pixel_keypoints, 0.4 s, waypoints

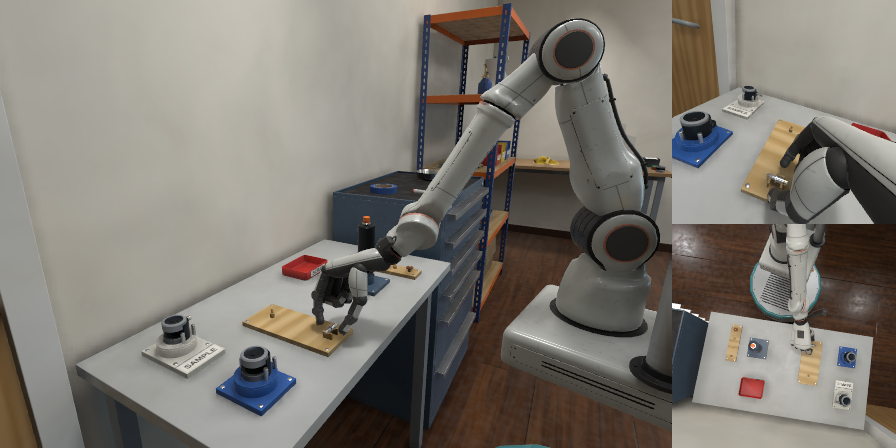R -9 222 881, -26 97 -2, -84 -21 51, 23, tips 21 35 176, 22 97 178, 9 61 105, -14 57 94, -31 55 85. Base. Camera 1282, -1 -96 -28

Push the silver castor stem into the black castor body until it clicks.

R509572503505654500487643504t500500500i500500500m500500500r500500500l500500500 B500499500
